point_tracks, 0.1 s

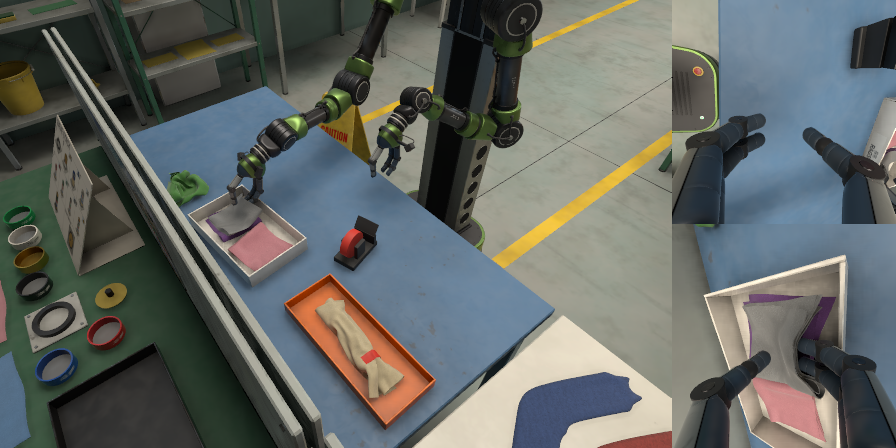R -291 -73 1301, -35 84 41, 68 -7 73, 29, tips 0 -23 146, 12 23 147, -12 22 147. L 139 -166 1318, -20 81 55, -73 25 -63, 40, tips 0 29 145, 12 -28 147, -12 -28 146. Base. Camera 944, -3 -69 -72
0: (251.4, 164.4, 1.252)
1: (234.0, 199.5, 1.283)
2: (247.4, 199.1, 1.319)
3: (0.000, -0.023, 0.146)
4: (0.012, 0.023, 0.147)
5: (-0.012, 0.022, 0.147)
10: (389.8, 134.3, 1.252)
11: (373.0, 171.6, 1.299)
12: (385.8, 168.2, 1.337)
13: (0.000, 0.029, 0.145)
14: (0.012, -0.028, 0.147)
15: (-0.012, -0.028, 0.146)
base: (0.000, 0.000, 0.000)

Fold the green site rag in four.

0: (255.4, 157.8, 1.249)
1: (237.0, 193.2, 1.278)
2: (252.2, 192.8, 1.318)
3: (0.000, -0.027, 0.146)
4: (0.012, 0.026, 0.147)
5: (-0.012, 0.026, 0.147)
10: (389.8, 134.2, 1.252)
11: (372.9, 171.5, 1.299)
12: (385.8, 168.2, 1.337)
13: (0.000, 0.028, 0.145)
15: (-0.012, -0.028, 0.147)
